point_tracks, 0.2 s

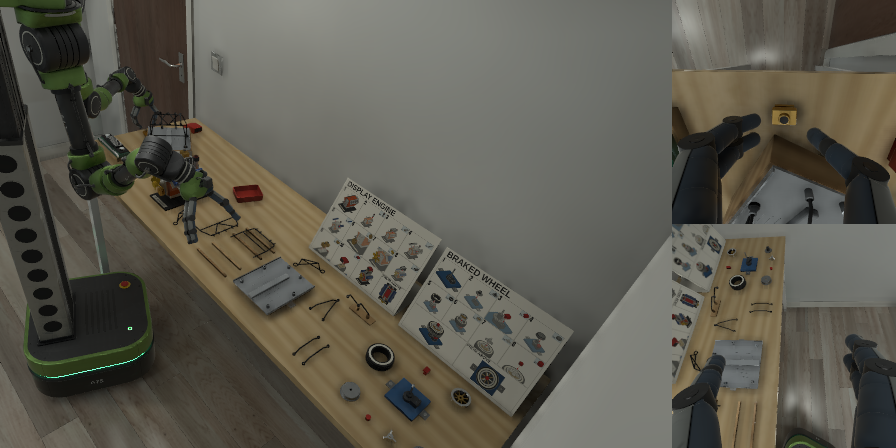R -324 6 1264, 37 91 19, -62 40 -68, 126, tips 0 -75 146, 12 74 147, -12 74 147. L -883 -469 2210, -10 83 55, 75 -30 59, 50, tips 0 34 146, 12 -33 147, -12 -33 147. Base. Camera 1153, 16 -79 -60
0: (194.1, 183.7, 1.241)
1: (234.4, 214.8, 1.313)
2: (190.9, 236.7, 1.214)
3: (0.000, -0.075, 0.146)
4: (0.012, 0.074, 0.147)
5: (-0.012, 0.074, 0.147)
10: (142.3, 97.2, 2.144)
11: (152.8, 121.1, 2.230)
12: (137.9, 123.7, 2.189)
13: (0.000, 0.034, 0.146)
14: (0.012, -0.033, 0.147)
15: (-0.012, -0.033, 0.147)
base: (0.000, 0.000, 0.000)

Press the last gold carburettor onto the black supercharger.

0: (194.1, 183.6, 1.241)
1: (234.3, 214.7, 1.313)
2: (190.9, 236.7, 1.214)
10: (142.4, 101.2, 2.155)
11: (152.7, 124.5, 2.244)
12: (138.5, 127.7, 2.199)
14: (0.012, -0.034, 0.147)
15: (-0.012, -0.034, 0.147)
